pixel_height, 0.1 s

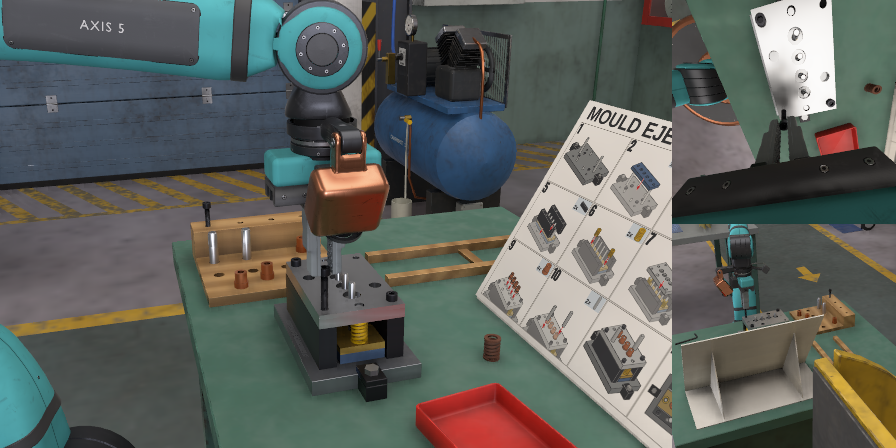R -15 292 699, 0 100 0, 96 0 29, 11. Camera 431, 0 34 94, 100 1 0

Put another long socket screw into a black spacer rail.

R324266133500500500489
